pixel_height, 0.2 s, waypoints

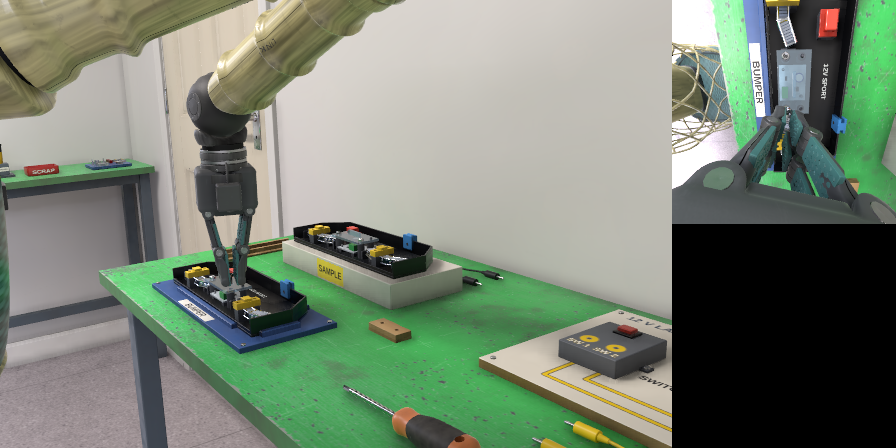R -159 275 942, -1 100 0, 97 1 25, 8. Camera 350, -1 22 97, 100 4 0

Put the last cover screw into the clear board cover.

R231270072500500500492
